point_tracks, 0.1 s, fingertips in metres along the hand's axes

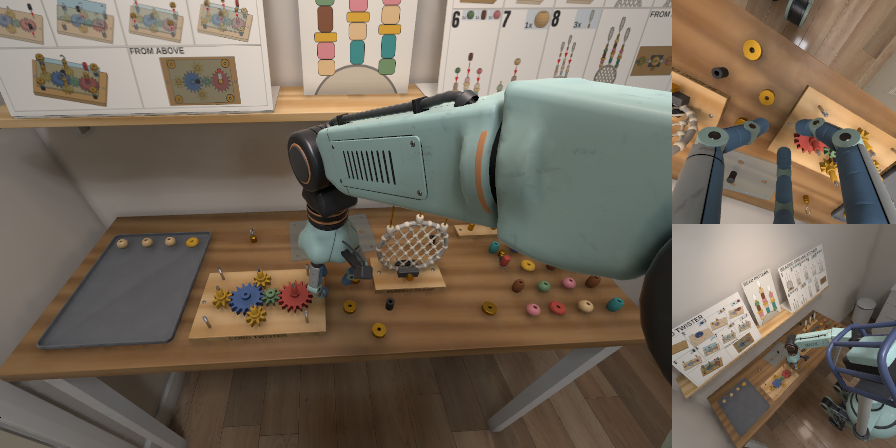R -11 101 526, 0 74 68, -100 4 -4, 35, tips 0 -29 147, 21 12 147, -21 12 147. Base. Head -3 42. Camera 518, 0 -74 -67
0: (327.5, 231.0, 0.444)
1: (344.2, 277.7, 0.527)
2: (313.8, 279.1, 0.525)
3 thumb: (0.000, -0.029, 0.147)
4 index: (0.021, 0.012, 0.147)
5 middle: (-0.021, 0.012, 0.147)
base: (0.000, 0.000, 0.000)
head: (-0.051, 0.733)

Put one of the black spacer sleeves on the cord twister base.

0: (333.4, 232.4, 0.446)
1: (346.1, 278.4, 0.529)
2: (321.8, 280.4, 0.526)
3 thumb: (0.000, -0.025, 0.145)
4 index: (0.013, 0.007, 0.144)
5 middle: (-0.012, 0.007, 0.144)
